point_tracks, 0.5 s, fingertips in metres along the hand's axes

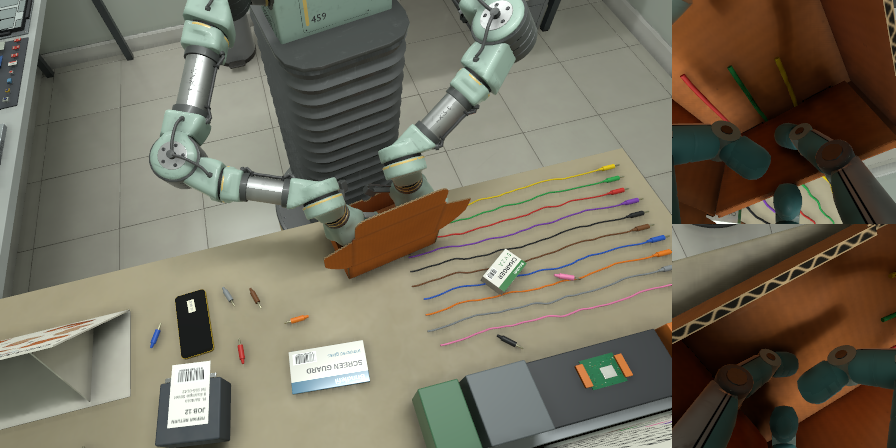R 53 39 1044, 34 37 86, 81 34 -47, 12, tips 0 4 144, 16 10 109, -17 10 109. L 189 -27 1033, 27 40 88, -37 -80 48, 10, tips 0 1 147, 17 -10 108, -18 -8 107. Base. Camera 944, -7 -49 -87
0: (340.5, 220.5, 0.940)
1: (351.8, 237.2, 1.051)
2: (363.0, 242.0, 1.036)
3 thumb: (0.000, 0.004, 0.144)
4 index: (0.016, 0.010, 0.109)
5 middle: (-0.017, 0.010, 0.109)
10: (409.1, 187.6, 0.928)
11: (412.5, 206.5, 1.040)
12: (418.4, 216.6, 1.026)
13 thumb: (0.000, 0.001, 0.147)
14 index: (0.017, -0.010, 0.108)
15 middle: (-0.018, -0.008, 0.107)
base: (0.000, 0.000, 0.000)

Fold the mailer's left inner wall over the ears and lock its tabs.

0: (342.7, 229.1, 0.942)
1: (349.0, 242.8, 1.058)
2: (367.5, 251.4, 1.034)
3 thumb: (0.000, -0.034, 0.157)
5 middle: (-0.018, 0.009, 0.109)
10: (427.0, 160.5, 0.870)
11: (414.0, 189.6, 0.981)
12: (418.2, 201.0, 0.965)
13 thumb: (0.000, 0.003, 0.149)
14 index: (0.016, -0.010, 0.108)
15 middle: (-0.017, -0.009, 0.109)
base: (0.000, 0.000, 0.001)
